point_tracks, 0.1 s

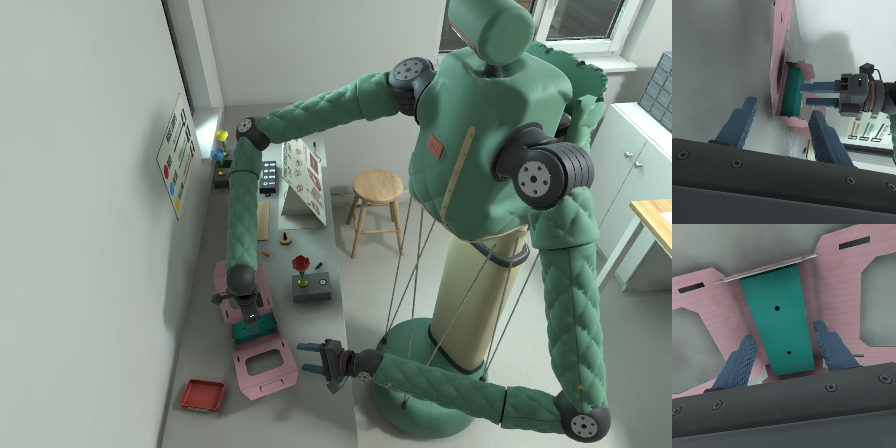R -264 307 1402, 1 72 69, -35 -65 68, 65. L -92 385 1292, -88 3 47, -18 -94 -29, 60. Base. Camera 1244, -1 -72 -69
0: (245.3, 297.5, 1.319)
1: (254.0, 331.6, 1.374)
2: (247.9, 310.0, 1.431)
10: (340.0, 361.0, 1.236)
11: (300.3, 344.2, 1.281)
12: (305.9, 367.7, 1.304)
base: (0.000, 0.000, 0.000)

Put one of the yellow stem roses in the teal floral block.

0: (242.9, 287.1, 1.289)
1: (252.1, 322.3, 1.344)
2: (245.8, 300.7, 1.402)
10: (340.1, 360.9, 1.236)
11: (300.4, 344.2, 1.281)
12: (306.0, 367.6, 1.304)
